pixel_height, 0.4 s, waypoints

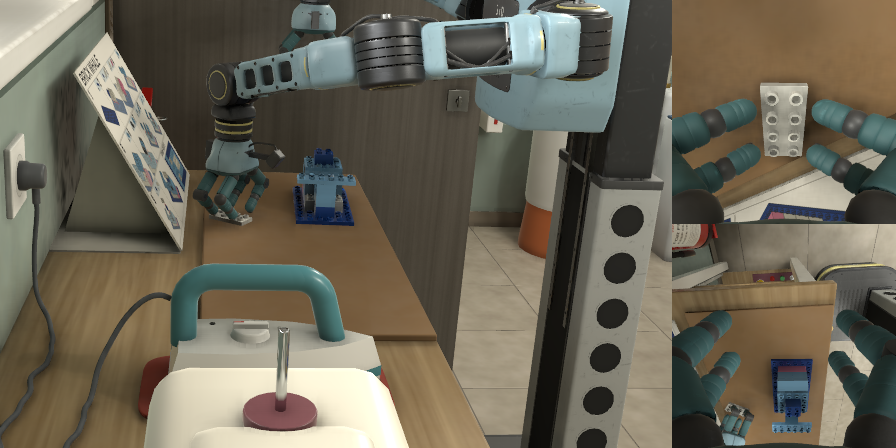R -29 310 1850, 0 100 0, 100 0 7, 76, tips 19 -46 131, 19 46 131, -19 46 131, -19 -45 131. L -140 493 1494, 0 100 0, -46 0 -89, 34, tips 19 25 110, 19 -25 110, -19 -25 109, -19 25 109. Base. Camera 506, 2 31 95, 100 -6 0

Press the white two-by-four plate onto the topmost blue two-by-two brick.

R310073197500500500499t500500500i500500500m500500500r500500500 L230222006500501500501t500501500i500499501m500500500r500500500 B500500500
